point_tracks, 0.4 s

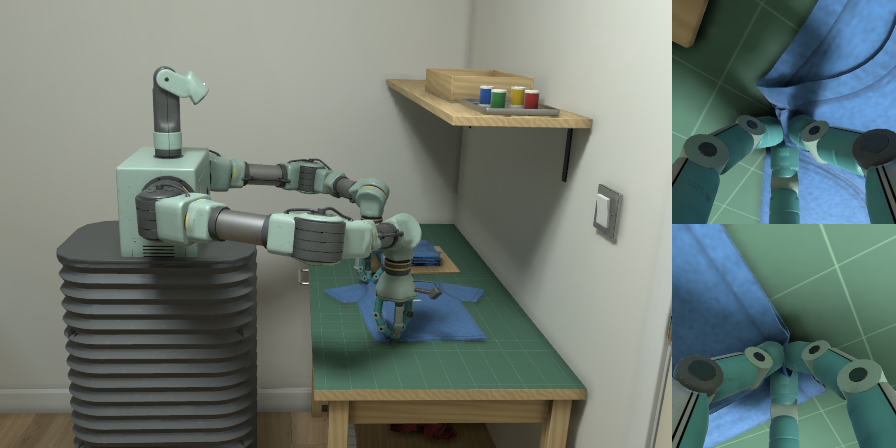R 132 249 1518, -3 96 27, -81 14 -57, 1, tips 0 -8 147, 6 4 148, -10 6 147. L 93 152 1851, -2 96 27, 91 13 -38, 2, tips 0 11 147, 7 -4 148, -7 -4 147. Base. Camera 672, 3 -96 -28
0: (395.6, 283.0, 1.485)
1: (396.6, 331.3, 1.524)
2: (389.4, 333.5, 1.512)
3: (0.000, -0.008, 0.147)
4: (0.006, 0.004, 0.148)
5: (-0.010, 0.006, 0.147)
10: (370.0, 236.3, 1.818)
11: (372.2, 278.3, 1.846)
12: (364.7, 277.0, 1.855)
13: (0.000, 0.011, 0.147)
14: (0.007, -0.004, 0.148)
15: (-0.007, -0.004, 0.147)
base: (0.000, 0.000, 0.000)

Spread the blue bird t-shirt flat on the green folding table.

0: (396.6, 274.6, 1.479)
1: (405.3, 321.1, 1.528)
2: (387.6, 327.4, 1.498)
3: (0.000, 0.018, 0.129)
4: (-0.026, -0.015, 0.118)
5: (0.022, -0.013, 0.120)
10: (370.7, 228.9, 1.812)
11: (380.4, 271.4, 1.836)
12: (362.9, 269.3, 1.856)
13: (0.000, -0.015, 0.129)
14: (-0.026, 0.015, 0.118)
15: (0.023, 0.013, 0.119)
